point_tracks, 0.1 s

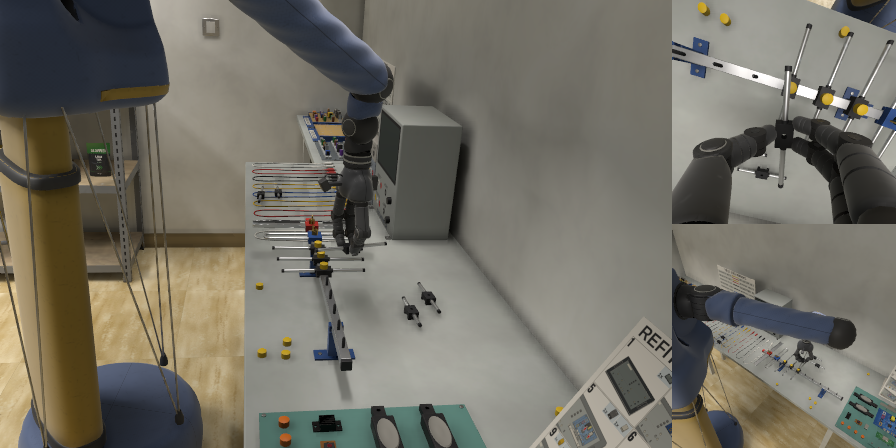R 33 42 1344, -6 93 36, -36 -36 86, 18, tips 0 -20 176, 15 20 178, -15 20 178. Base. Camera 676, 6 -93 -37
0: (354.0, 190.5, 1.300)
1: (353.3, 245.1, 1.328)
2: (346.8, 238.5, 1.360)
3: (0.000, -0.020, 0.176)
4: (0.015, 0.020, 0.178)
5: (-0.015, 0.020, 0.178)
base: (0.000, 0.000, 0.000)

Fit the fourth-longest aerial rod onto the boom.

0: (339.8, 196.3, 1.253)
1: (336.6, 251.4, 1.286)
2: (334.6, 247.1, 1.307)
3: (0.000, 0.002, 0.166)
4: (0.015, 0.001, 0.171)
5: (-0.015, 0.002, 0.171)
